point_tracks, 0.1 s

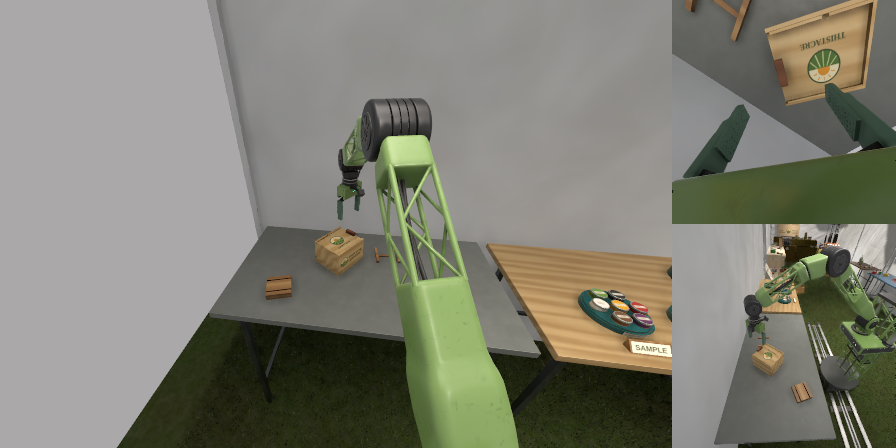R 58 -53 1101, 0 84 54, -69 39 -61, 103. Base. Camera 775, 0 -84 -54
0: (348.7, 186.8, 1.037)
1: (356.5, 206.6, 1.139)
2: (338.6, 216.5, 1.063)
base: (0.000, 0.000, 0.000)

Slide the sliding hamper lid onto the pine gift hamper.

done
